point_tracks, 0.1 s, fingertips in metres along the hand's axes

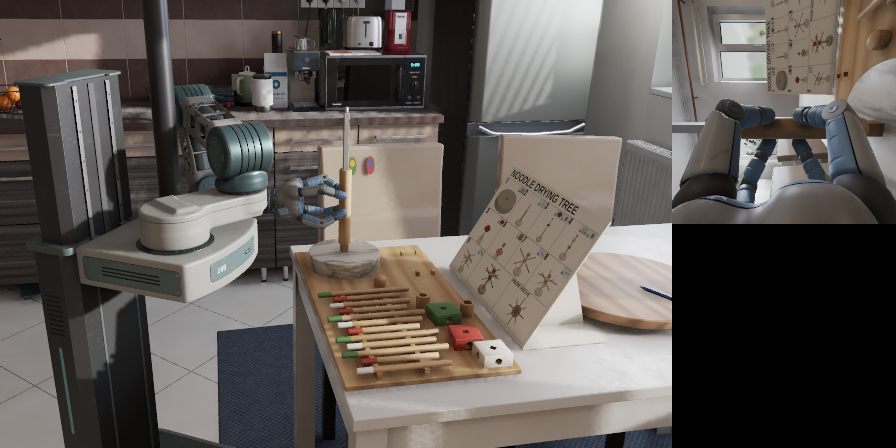R 12 -54 1655, 100 3 -4, 3 43 90, 39, tips 0 -29 156, 29 0 156, 0 29 156, -29 0 156. Base. Camera 1439, 1 -94 -34
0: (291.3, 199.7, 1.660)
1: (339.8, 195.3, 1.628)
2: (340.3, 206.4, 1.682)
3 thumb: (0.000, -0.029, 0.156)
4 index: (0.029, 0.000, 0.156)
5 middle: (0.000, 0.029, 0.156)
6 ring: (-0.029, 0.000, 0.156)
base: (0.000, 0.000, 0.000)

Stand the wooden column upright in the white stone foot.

0: (291.4, 201.6, 1.662)
1: (339.9, 198.7, 1.637)
2: (340.3, 206.9, 1.677)
3 thumb: (0.000, -0.007, 0.146)
4 index: (-0.007, 0.000, 0.135)
5 middle: (0.000, -0.007, 0.135)
6 ring: (0.008, 0.000, 0.134)
